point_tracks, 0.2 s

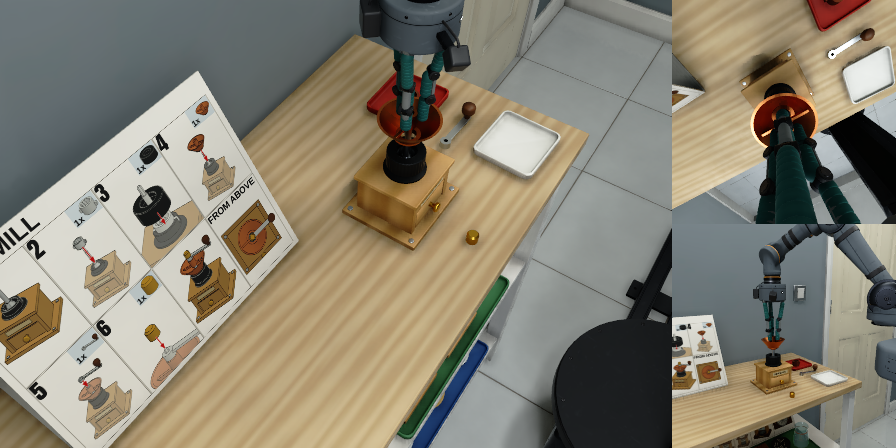R 103 -153 954, 2 61 80, 39 -74 55, 18. Camera 864, -1 -61 -80
0: (416.1, 41.0, 0.858)
1: (404.7, 121.1, 0.943)
2: (413.9, 103.0, 0.964)

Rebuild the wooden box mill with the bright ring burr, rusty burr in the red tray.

0: (415.8, 44.3, 0.862)
1: (405.5, 121.6, 0.950)
2: (412.6, 107.8, 0.966)
